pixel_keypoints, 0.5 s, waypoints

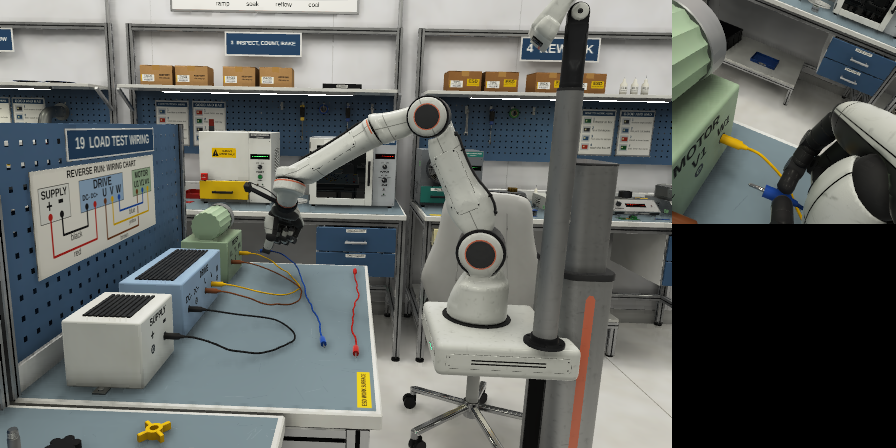R -214 91 1587, -30 93 20, 8 -19 98, 0, tips 25 53 155, 27 77 156, 9 64 88, -15 61 79, -31 60 72. Base. Camera 467, 2 -98 -19

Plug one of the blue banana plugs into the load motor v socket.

R433499507421553506423550506t504520489i503482490m500500500r500501500l501500500 B500500500
